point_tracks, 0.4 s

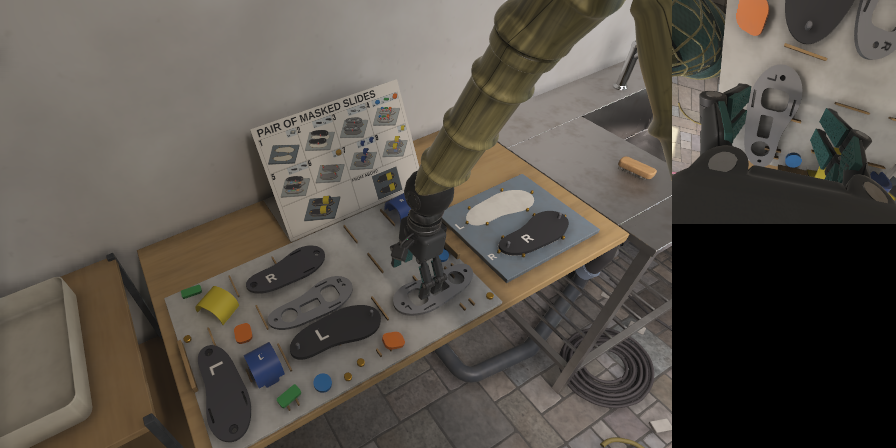R 170 108 951, 2 72 70, -48 -60 64, 88. Base. Camera 853, -7 -70 -71
0: (421.0, 234.2, 0.868)
1: (430.2, 291.2, 0.917)
2: (400.1, 257.1, 0.985)
base: (0.000, 0.000, 0.000)

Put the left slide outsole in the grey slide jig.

0: (366.6, 255.2, 0.833)
1: (377.3, 314.4, 0.880)
2: (350.8, 277.1, 0.950)
